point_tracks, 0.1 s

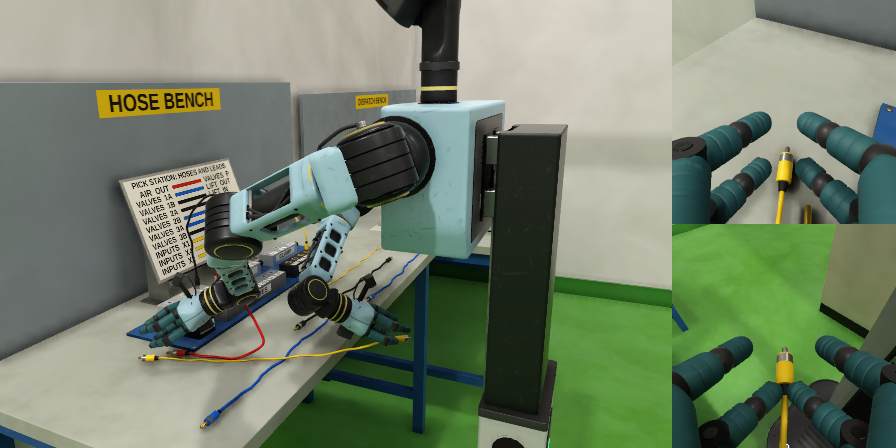R 128 232 1143, 83 40 40, 33 23 -92, 40, tips 19 -28 131, 19 29 131, -19 10 132, -19 -9 132. L -396 236 1138, -88 47 7, -6 -25 97, 16, tips 19 16 131, 19 -16 131, -19 -17 131, -19 16 132. Base. Camera 574, -2 -97 -25
0: (348.6, 311.4, 1.095)
1: (387.7, 324.0, 1.171)
2: (399.7, 335.4, 1.115)
3: (0.019, -0.028, 0.131)
4: (0.019, 0.029, 0.131)
5: (-0.019, 0.010, 0.132)
6: (-0.019, -0.009, 0.132)
10: (200.0, 306.5, 1.129)
11: (154.5, 328.0, 1.155)
12: (149.8, 335.5, 1.120)
13: (0.019, 0.016, 0.131)
14: (0.019, -0.016, 0.131)
15: (-0.019, -0.017, 0.131)
16: (-0.019, 0.016, 0.132)
base: (0.000, 0.000, 0.000)

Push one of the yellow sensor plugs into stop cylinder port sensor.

0: (348.5, 311.4, 1.095)
1: (387.6, 324.0, 1.171)
2: (399.7, 335.4, 1.115)
4: (0.019, 0.028, 0.131)
5: (-0.019, -0.006, 0.124)
6: (-0.019, 0.007, 0.124)
10: (201.2, 317.6, 1.136)
11: (156.0, 338.6, 1.162)
12: (151.3, 346.5, 1.127)
15: (-0.019, -0.017, 0.132)
16: (-0.019, 0.017, 0.132)
